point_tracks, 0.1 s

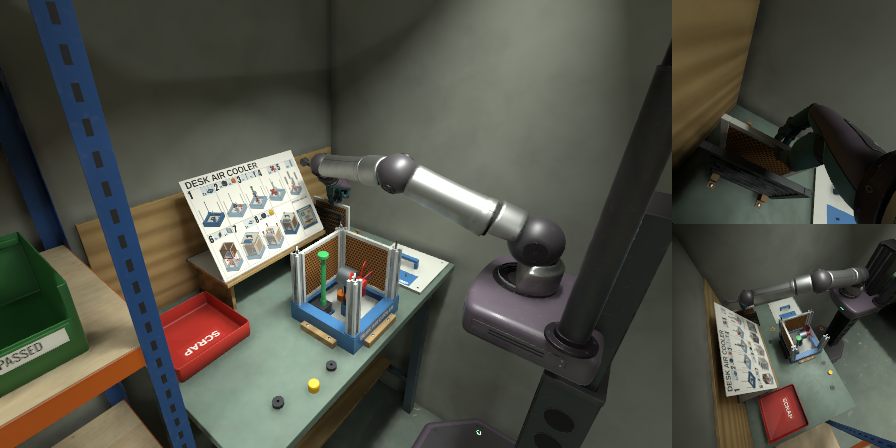R -7 -84 1377, -9 79 60, 62 -43 65, 5, tips 15 36 124, 23 56 126, 7 56 125, -10 40 61, -21 40 55. Base. Camera 735, 1 -89 -46
0: (336.1, 173.8, 1.304)
1: (331.2, 202.4, 1.368)
2: (335.3, 199.8, 1.385)
3: (0.015, 0.036, 0.124)
4: (0.023, 0.056, 0.126)
5: (0.007, 0.056, 0.125)
6: (-0.010, 0.040, 0.061)
7: (-0.021, 0.040, 0.055)
base: (0.000, 0.000, 0.000)

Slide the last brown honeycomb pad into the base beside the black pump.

0: (336.7, 155.4, 1.271)
1: (332.1, 185.4, 1.336)
2: (335.4, 183.5, 1.349)
3: (0.017, 0.050, 0.120)
4: (0.022, 0.048, 0.123)
5: (0.006, 0.049, 0.122)
6: (-0.010, 0.041, 0.058)
7: (-0.021, 0.040, 0.053)
